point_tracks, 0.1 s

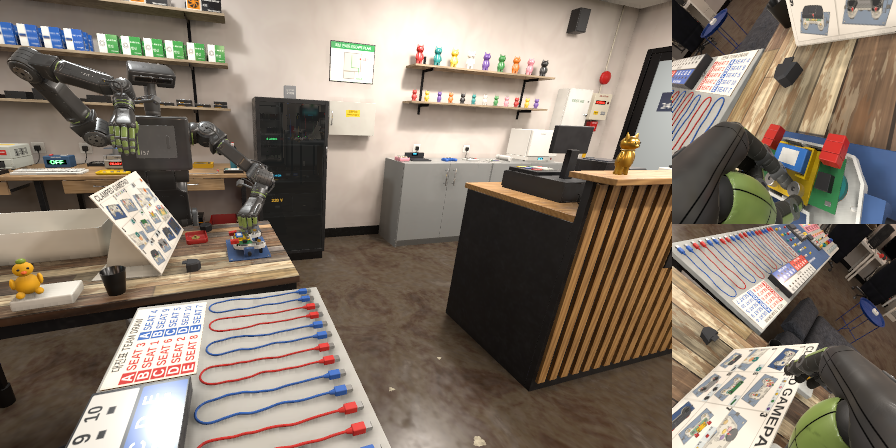R -714 -263 1105, -4 95 32, 41 31 -86, 96, tips 15 -12 123, 21 106 124, 4 106 125, -13 107 122, -28 104 102. L -343 32 1224, -3 94 33, 35 -30 89, 0, tips 17 -37 123, 16 -59 124, 7 -44 68, -10 -40 60, -21 -39 55. Base. Camera 1244, 4 -95 -32
0: (126.2, 112.1, 1.066)
1: (134.3, 146.6, 1.155)
2: (129.6, 150.1, 1.055)
3: (0.015, -0.012, 0.123)
4: (0.021, 0.106, 0.124)
5: (0.004, 0.106, 0.125)
6: (-0.013, 0.107, 0.122)
7: (-0.028, 0.104, 0.102)
10: (245.0, 201.4, 1.185)
11: (248.5, 230.3, 1.233)
12: (245.4, 232.0, 1.215)
13: (0.017, -0.037, 0.123)
14: (0.016, -0.059, 0.124)
15: (0.007, -0.044, 0.068)
16: (-0.010, -0.040, 0.060)
17: (-0.021, -0.039, 0.055)
base: (0.000, 0.000, 0.000)

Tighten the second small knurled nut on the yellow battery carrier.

0: (126.0, 112.0, 1.067)
1: (134.1, 146.4, 1.155)
2: (129.4, 150.0, 1.056)
10: (244.8, 201.6, 1.185)
11: (248.3, 230.3, 1.235)
12: (245.2, 232.3, 1.214)
13: (0.018, -0.033, 0.123)
14: (0.016, -0.062, 0.124)
15: (0.007, -0.044, 0.070)
16: (-0.010, -0.040, 0.062)
17: (-0.021, -0.039, 0.056)
